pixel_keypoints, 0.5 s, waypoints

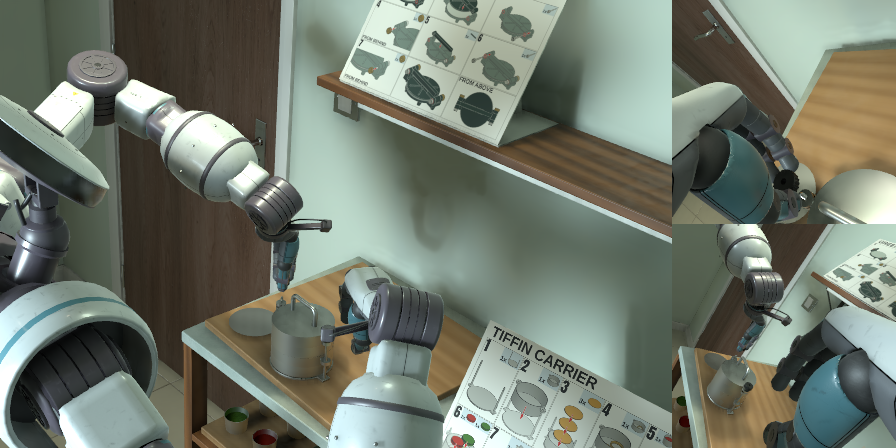R 32 163 1522, -12 60 79, -10 -80 59, 33, tips 22 31 153, 34 84 154, 9 85 154. L -108 109 2010, -6 88 46, 1 46 -89, 18, tips 21 -39 153, 34 -77 154, 9 -77 154. Base. Camera 2075, 7 -88 -47

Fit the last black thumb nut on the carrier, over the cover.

R531592500522679499518631501t500500500i500500500m500501500 L450504501446585504447577498t501490497i499506498m500504498 B500500500
